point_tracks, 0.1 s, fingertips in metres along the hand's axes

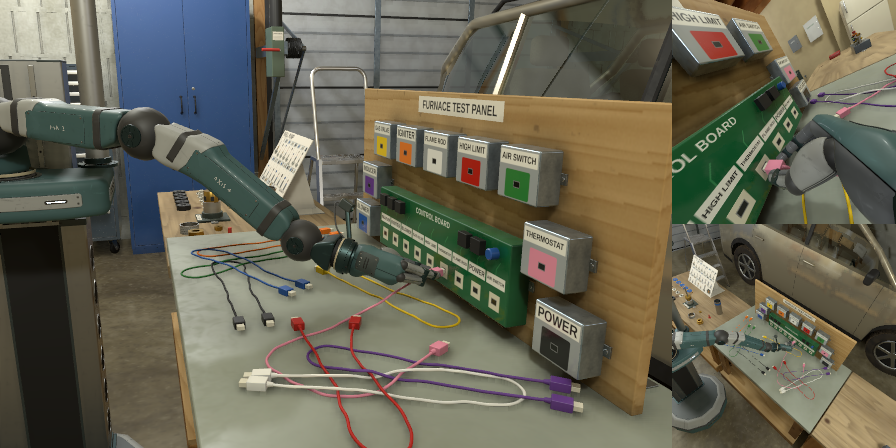R 166 86 1041, 88 20 43, 37 27 -89, 5, tips 15 33 124, 16 60 125, 7 45 63. Base. Camera 395, 0 -97 -24
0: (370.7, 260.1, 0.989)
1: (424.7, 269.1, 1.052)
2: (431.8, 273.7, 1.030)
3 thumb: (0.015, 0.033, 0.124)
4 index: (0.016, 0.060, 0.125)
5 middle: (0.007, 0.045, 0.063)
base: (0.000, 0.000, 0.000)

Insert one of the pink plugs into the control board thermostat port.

0: (372.7, 258.5, 0.994)
1: (426.8, 267.8, 1.055)
2: (432.6, 271.6, 1.038)
3 thumb: (0.019, 0.056, 0.115)
4 index: (0.020, 0.037, 0.115)
5 middle: (0.006, 0.045, 0.063)
